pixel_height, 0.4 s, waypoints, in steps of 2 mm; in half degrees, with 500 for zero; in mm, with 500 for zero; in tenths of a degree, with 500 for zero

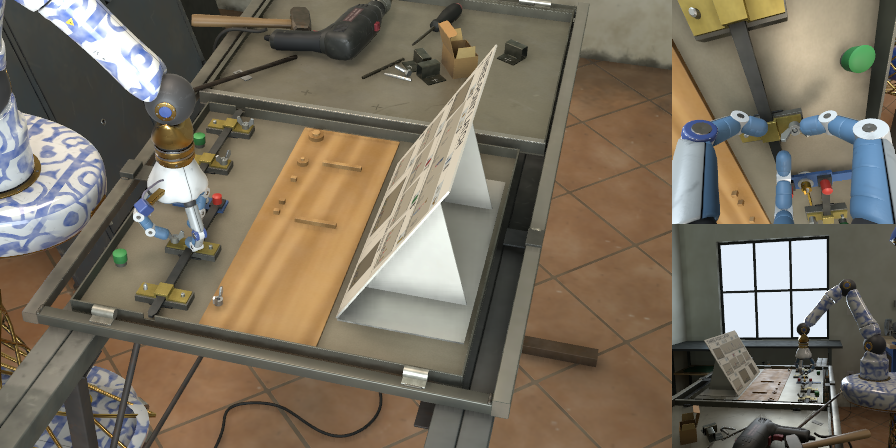R -230 1095 1401, 0 100 0, -55 0 84, 40, tips 0 -28 133, 25 13 133, -25 14 133. Base. Camera 2024, 1 61 80, 100 -1 0

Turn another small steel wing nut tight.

R163234464500500500499t500500500i499501500m500499500 B500500500
